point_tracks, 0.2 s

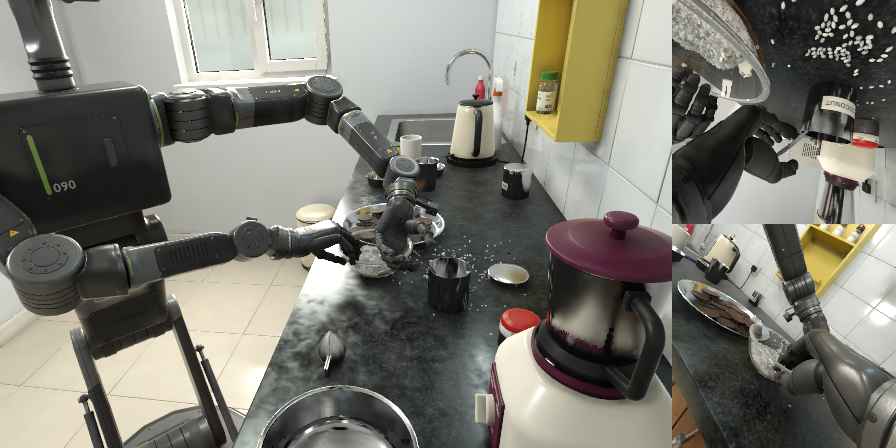R 17 72 909, 58 61 55, 71 -71 5, 0, tips 16 41 124, 22 54 125, 5 56 125, -12 62 121, -28 52 109. L 154 53 791, 30 34 -89, 56 -82 -12, 36, tips 15 -21 125, 21 -72 125, 4 -72 125, -12 -73 122, -28 -75 109. Camera 1410, -6 -90 -42
0: (308.6, 222.3, 0.844)
1: (339.8, 260.3, 0.909)
2: (346.5, 253.5, 0.910)
3: (0.016, 0.041, 0.124)
4: (0.022, 0.054, 0.125)
5: (0.005, 0.056, 0.125)
6: (-0.012, 0.062, 0.121)
7: (-0.028, 0.052, 0.109)
10: (391.5, 229.1, 0.898)
11: (427.7, 239.4, 0.787)
12: (409.8, 264.3, 0.794)
13: (0.015, -0.021, 0.125)
14: (0.021, -0.072, 0.125)
15: (0.004, -0.072, 0.125)
16: (-0.012, -0.073, 0.122)
17: (-0.028, -0.075, 0.109)

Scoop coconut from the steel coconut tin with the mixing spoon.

0: (308.6, 222.3, 0.844)
1: (339.7, 260.2, 0.909)
2: (346.4, 253.5, 0.910)
3: (0.022, 0.064, 0.114)
4: (0.019, 0.032, 0.114)
5: (0.005, 0.051, 0.123)
6: (-0.011, 0.059, 0.121)
10: (392.8, 231.4, 0.894)
11: (429.4, 242.0, 0.783)
12: (411.4, 267.0, 0.790)
13: (0.015, -0.021, 0.124)
14: (0.021, -0.071, 0.125)
17: (-0.028, -0.076, 0.109)
